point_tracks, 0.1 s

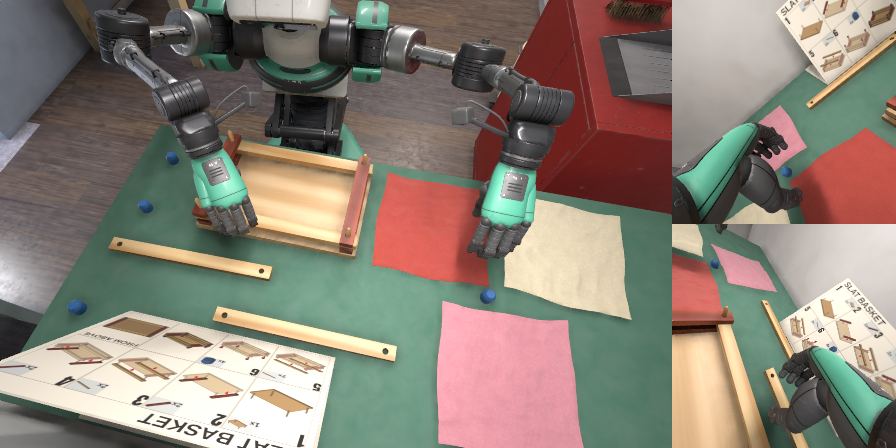R -176 -24 668, 0 47 88, 45 79 -42, 41, tips 15 19 124, 21 75 125, 4 75 125, -13 76 121, -28 77 109. L 250 10 624, -1 48 88, 24 -85 46, 59, tips 15 -10 124, 21 -84 126, 4 -84 125, -13 -85 122, -28 -87 109. Base. Camera 1511, 1 -48 -88
0: (225.4, 173.2, 0.562)
1: (237.4, 198.3, 0.681)
2: (248.3, 223.2, 0.656)
3: (0.015, 0.019, 0.124)
4: (0.021, 0.075, 0.125)
5: (0.004, 0.075, 0.125)
6: (-0.013, 0.076, 0.121)
7: (-0.028, 0.077, 0.109)
10: (504.8, 190.9, 0.519)
11: (476.9, 209.8, 0.642)
12: (474.4, 248.3, 0.606)
13: (0.015, -0.010, 0.124)
14: (0.021, -0.084, 0.126)
15: (0.004, -0.084, 0.125)
16: (-0.013, -0.085, 0.122)
17: (-0.028, -0.087, 0.109)
base: (0.000, 0.000, 0.000)

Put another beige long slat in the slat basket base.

0: (203.0, 178.4, 0.556)
1: (221.1, 202.0, 0.676)
2: (226.3, 229.2, 0.649)
5: (0.004, 0.076, 0.125)
7: (-0.027, 0.077, 0.109)
10: (504.9, 190.5, 0.518)
11: (477.0, 209.5, 0.642)
12: (474.5, 248.1, 0.605)
